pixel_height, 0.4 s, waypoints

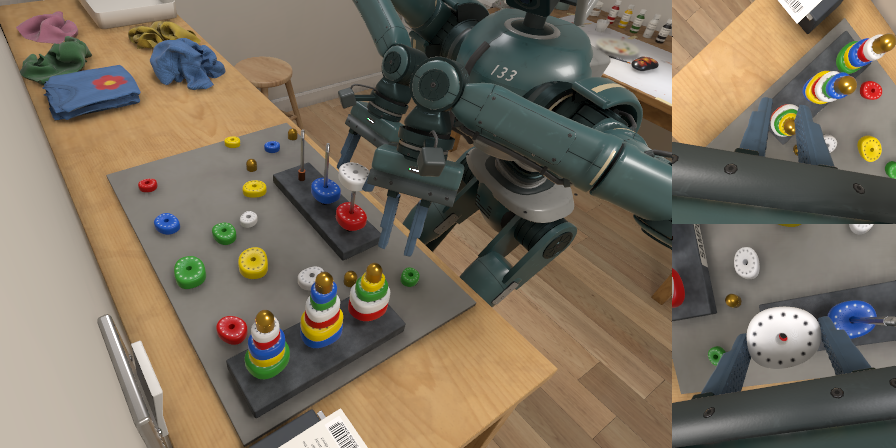R 70 527 690, -32 92 -25, -60 1 80, 67. L 111 445 437, -14 91 -38, -94 0 35, 25. Base. Camera 700, 4 69 72, 100 -6 0

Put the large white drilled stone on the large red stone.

R354183150500500500490 L396241255500500500500 B500500500
